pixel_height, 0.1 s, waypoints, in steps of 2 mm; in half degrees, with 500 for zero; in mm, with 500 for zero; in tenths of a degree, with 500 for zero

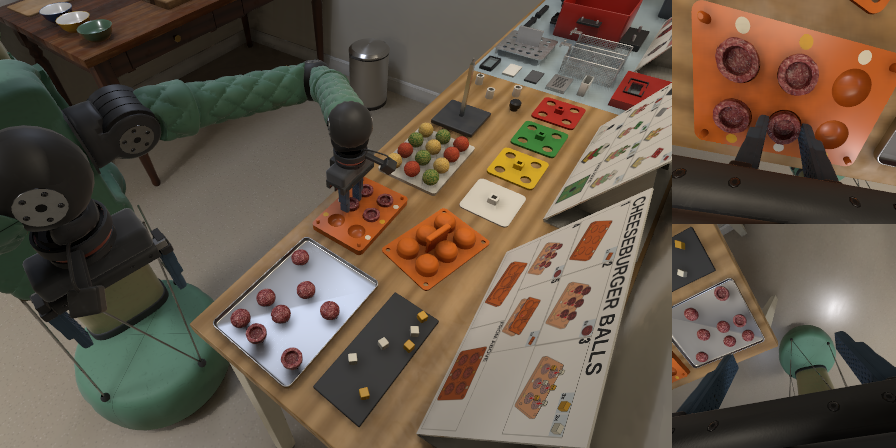R -265 440 263, 0 100 0, -76 0 -65, 110. L 7 688 675, 0 100 0, -61 0 -79, 35. Base. Camera 1579, -3 75 66, 100 4 0

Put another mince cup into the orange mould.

R131305569500500500500 L350200446500501500511 B500500500
